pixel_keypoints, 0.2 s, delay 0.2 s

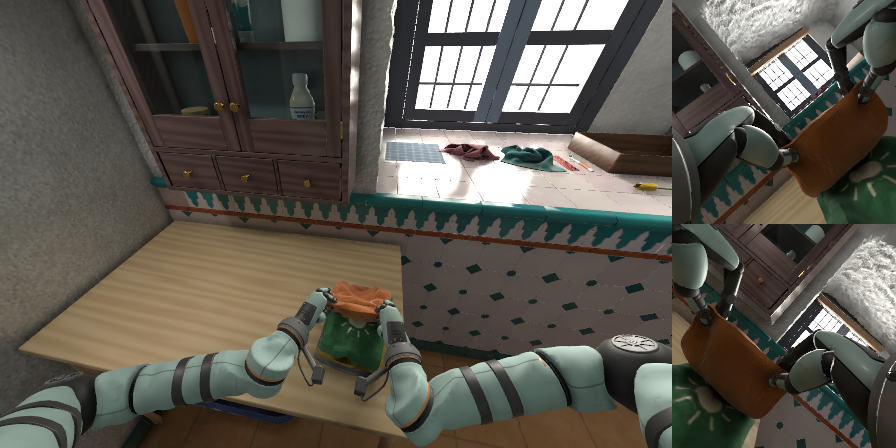R 100 203 557, -7 13 99, 4 -99 13, 3, tips 13 28 105, 18 43 106, 3 44 108. L -11 187 578, 40 19 89, -27 96 -8, 2, tips 14 -28 105, 18 -44 106, 3 -43 106. Base. Head 10 33. Camera 1456, -1 -80 -59

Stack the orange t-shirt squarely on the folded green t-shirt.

R557679500540653502540642499t504535481i497477488m501483490 L467648500492636501494627499t503465482i497525487m501513492 B500500500
